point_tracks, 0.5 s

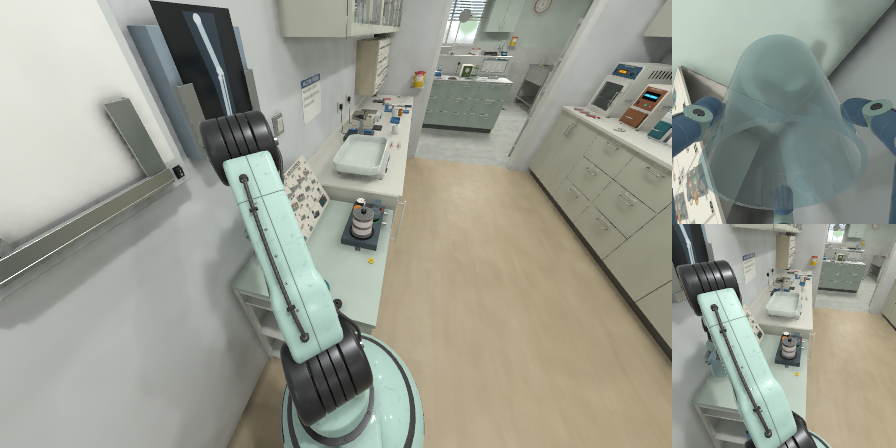R -291 25 901, -14 57 81, -96 -28 4, 99, tips 0 -60 147, 50 28 147, -49 27 146. Base. Head -89 41. Camera 775, 0 -75 -66
0: (258.6, 210.9, 0.804)
1: (276.8, 233.4, 0.899)
2: (248.7, 225.1, 0.903)
3: (0.000, -0.060, 0.147)
4: (0.050, 0.028, 0.147)
5: (-0.049, 0.027, 0.146)
base: (0.000, 0.000, 0.000)
head: (-1.555, 0.716)

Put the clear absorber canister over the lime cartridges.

0: (279.0, 195.2, 0.738)
1: (294.9, 221.7, 0.829)
2: (269.8, 211.9, 0.843)
3: (0.000, -0.042, 0.147)
4: (0.027, 0.015, 0.144)
5: (-0.026, 0.015, 0.144)
head: (-1.553, 0.716)
